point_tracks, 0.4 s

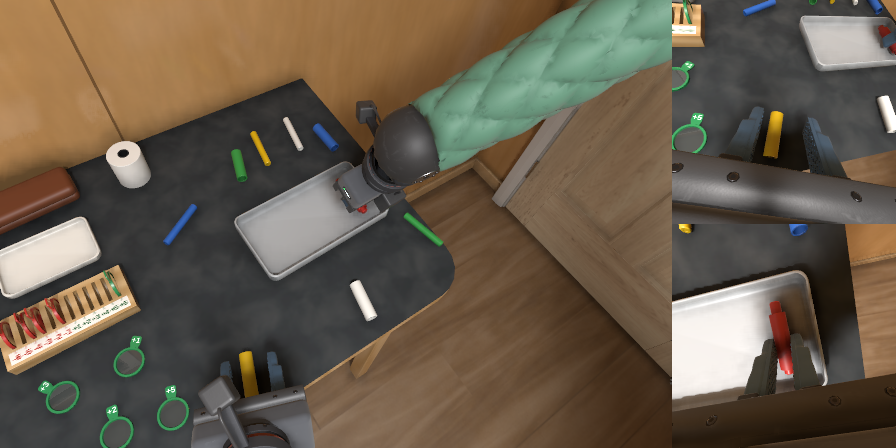R 32 -43 698, -27 23 94, 81 -47 35, 16. L -103 173 522, -23 -33 92, 97 -16 18, 44. Camera 1419, 8 -51 -86
0: (382.6, 170.5, 0.586)
1: (345.8, 201.4, 0.692)
2: (363.8, 191.3, 0.705)
10: (254.9, 448.6, 0.412)
11: (275.5, 362.3, 0.527)
12: (221.7, 374.3, 0.516)

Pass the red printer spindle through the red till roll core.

0: (382.6, 173.0, 0.589)
1: (341.9, 205.1, 0.692)
2: (367.2, 190.8, 0.710)
10: (252.1, 454.0, 0.414)
11: (271.6, 366.9, 0.530)
12: (218.1, 380.1, 0.517)
